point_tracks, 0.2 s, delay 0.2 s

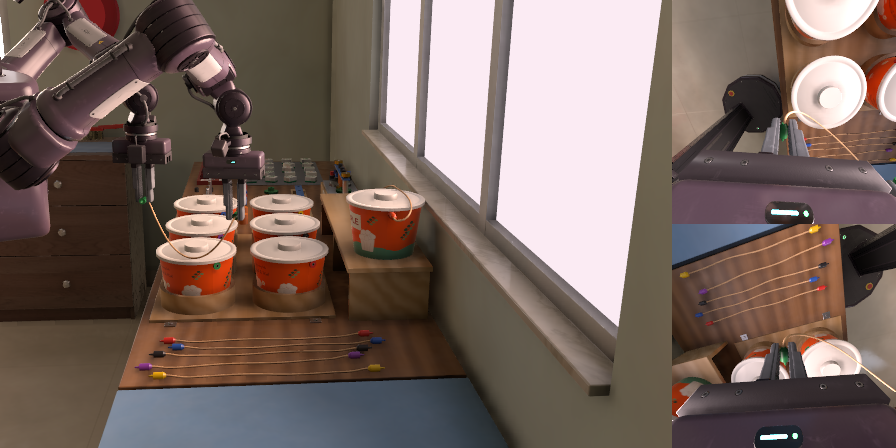R -196 -21 1477, -1 96 28, -100 -3 7, 12. L -402 -59 1595, -2 96 27, 100 4 -7, 12. Base. Camera 644, 2 -96 -28
0: (232.7, 151.5, 1.443)
1: (242.2, 212.6, 1.476)
2: (226.2, 212.1, 1.478)
10: (140.4, 138.3, 1.562)
11: (150.9, 195.2, 1.594)
12: (136.1, 194.7, 1.596)
base: (0.000, 0.000, 0.000)

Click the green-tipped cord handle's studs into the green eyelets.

0: (216.6, 157.9, 1.446)
1: (224.8, 217.8, 1.485)
2: (211.2, 219.3, 1.473)
10: (138.7, 138.8, 1.624)
11: (148.1, 192.8, 1.663)
12: (135.2, 193.9, 1.651)
